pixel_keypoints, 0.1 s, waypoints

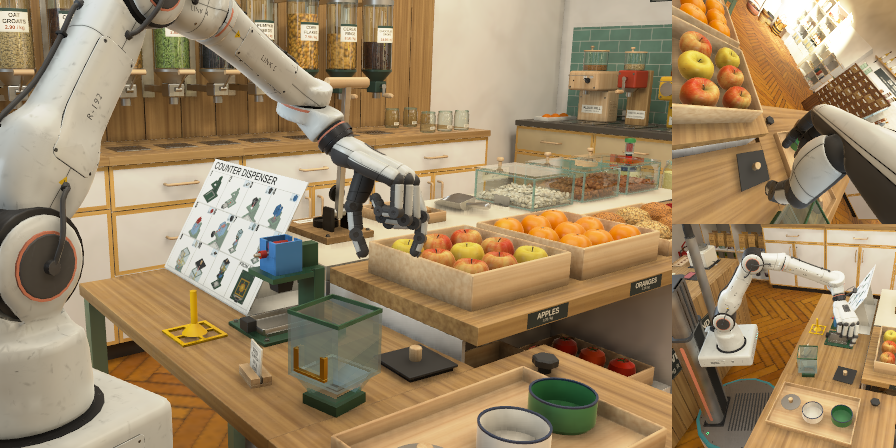R 91 38 1223, 4 100 4, 98 -3 -21, 45, tips 21 21 177, 21 112 179, 9 62 105, -14 57 93, -31 55 85. Base. Camera 515, 1 -97 -23

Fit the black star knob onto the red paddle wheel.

R579439496565546489606541495t500500500i500499500m501500500r500500499l500500500 B500500500
